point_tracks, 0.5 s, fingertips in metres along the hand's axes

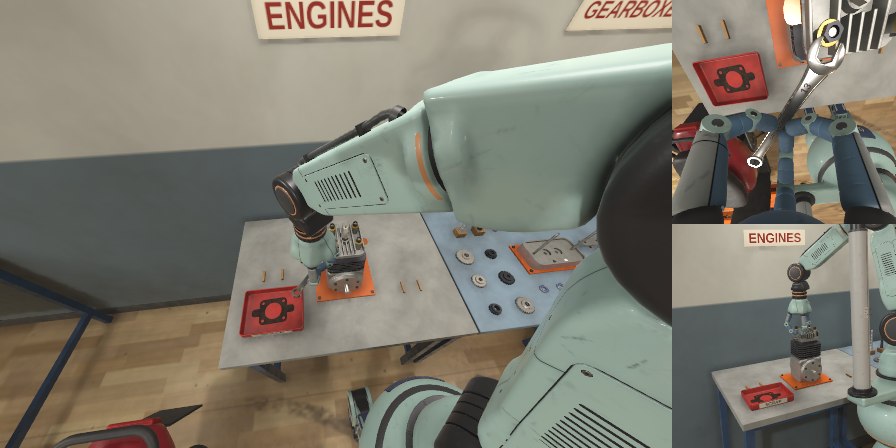R -46 109 533, 0 65 76, 85 40 -35, 7, tips 0 -16 135, 7 7 135, -6 7 135. Base. Head -8 50. Camera 744, 0 -64 -77
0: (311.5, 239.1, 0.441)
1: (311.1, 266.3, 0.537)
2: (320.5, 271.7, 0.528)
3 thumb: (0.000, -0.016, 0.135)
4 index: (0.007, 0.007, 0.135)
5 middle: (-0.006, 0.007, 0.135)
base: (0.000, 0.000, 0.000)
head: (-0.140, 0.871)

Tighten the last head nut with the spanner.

0: (320.6, 239.2, 0.421)
1: (318.9, 268.5, 0.515)
2: (327.1, 271.1, 0.511)
3 thumb: (0.000, -0.009, 0.131)
4 index: (0.001, 0.000, 0.129)
5 middle: (0.001, -0.001, 0.129)
